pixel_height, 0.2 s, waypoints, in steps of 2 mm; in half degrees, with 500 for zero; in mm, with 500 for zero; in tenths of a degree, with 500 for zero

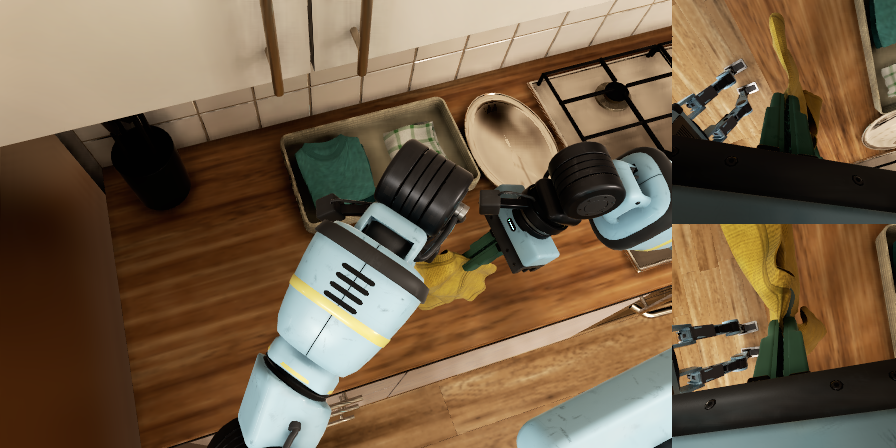R 203 719 275, -46 87 -15, -30 1 95, 3. L 70 635 242, -7 100 3, 34 0 94, 2. Base. Camera 1944, 0 91 42, 100 -1 0

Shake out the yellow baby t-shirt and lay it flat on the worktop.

R481251623506500482498 L384263653499476497498 B500500500
